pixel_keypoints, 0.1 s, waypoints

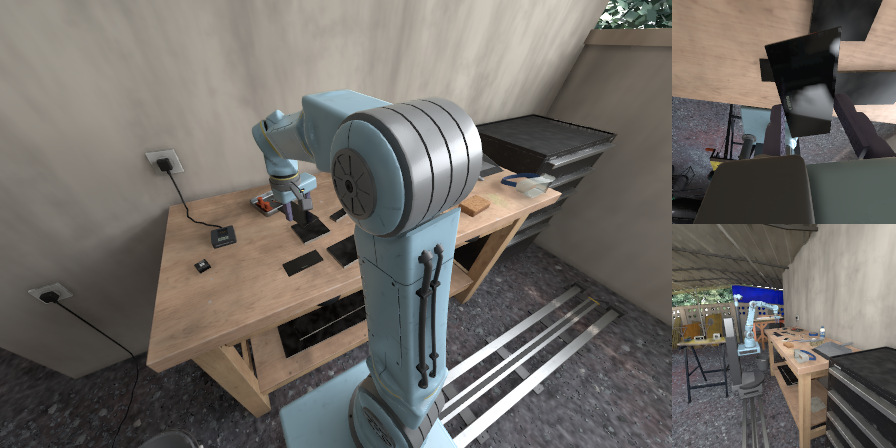R -115 -23 569, 0 76 64, 68 -47 57, 49. Base. Head -26 40. Camera 514, 0 -76 -64

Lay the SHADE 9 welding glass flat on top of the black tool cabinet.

R471406575465473583486464548 E503503
